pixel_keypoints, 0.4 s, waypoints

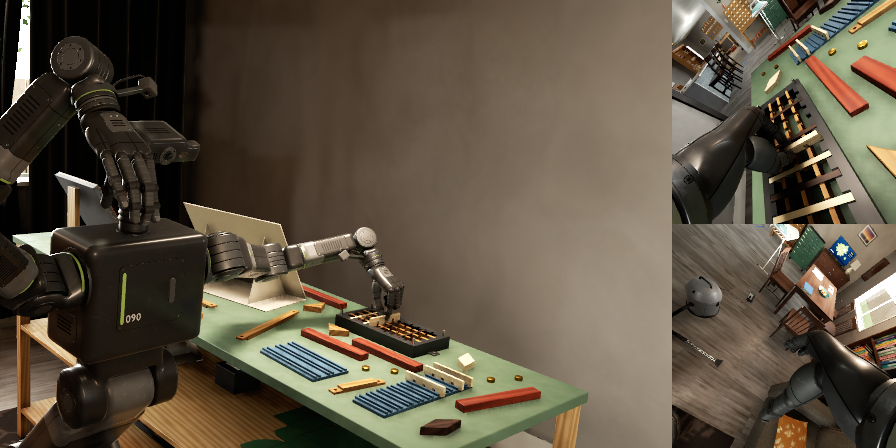R -301 -24 1106, -7 98 19, 73 18 -66, 96, tips 15 -12 123, 21 106 124, 4 106 125, -13 107 122, -28 104 102. L 139 258 2166, -2 99 14, -71 -11 69, 0, tips 15 -37 124, 16 -55 126, 7 -43 71, -10 -41 62, -21 -39 56. Base. Camera 1572, 7 -98 -19

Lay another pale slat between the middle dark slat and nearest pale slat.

R295350500271464500316484500t500500500 L549573500545634500550636500t500501500i500499500m500500500r500500500l500500500
